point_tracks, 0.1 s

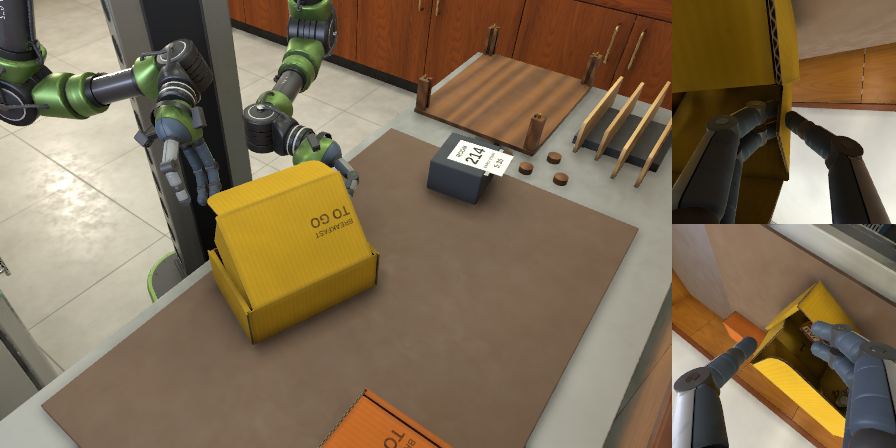R -226 -47 861, 24 97 2, 26 -8 96, 55, tips 0 -36 146, 12 36 147, -12 36 146. L 7 -36 920, 37 78 -51, 92 -36 12, 0, tips 0 8 144, 12 -8 146, -12 -6 145. Base. Camera 733, 0 -73 -68
0: (176.5, 121.4, 0.859)
1: (182.4, 194.6, 0.825)
2: (206.5, 193.1, 0.897)
3: (0.000, -0.036, 0.146)
4: (0.012, 0.036, 0.147)
5: (-0.012, 0.036, 0.146)
10: (314.5, 152.6, 0.981)
11: (344.2, 200.0, 0.922)
12: (333.5, 204.1, 0.919)
13: (0.000, 0.008, 0.144)
14: (0.012, -0.008, 0.146)
15: (-0.012, -0.006, 0.145)
base: (0.000, 0.000, 0.000)

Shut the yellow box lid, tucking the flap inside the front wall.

0: (191.0, 100.1, 0.821)
1: (195.7, 181.2, 0.814)
2: (210.6, 173.2, 0.887)
3: (0.000, -0.037, 0.146)
10: (314.6, 153.3, 0.982)
11: (344.4, 200.9, 0.922)
12: (333.7, 205.1, 0.920)
13: (0.000, -0.013, 0.132)
14: (0.012, 0.019, 0.130)
15: (-0.012, -0.003, 0.144)
